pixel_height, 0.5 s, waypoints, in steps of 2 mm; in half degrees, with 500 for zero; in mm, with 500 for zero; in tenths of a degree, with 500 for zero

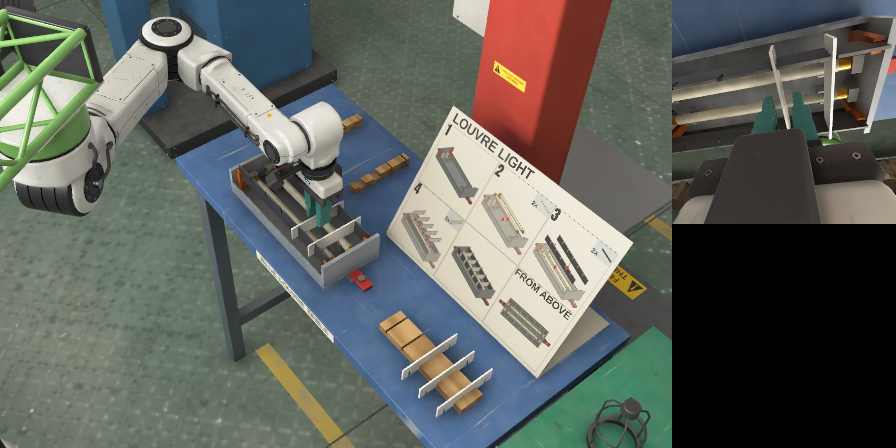R -41 1166 1062, -1 100 0, 60 0 -80, 22. Base. Camera 2061, 0 75 66, 100 1 0

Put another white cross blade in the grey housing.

R341228462 B500500500
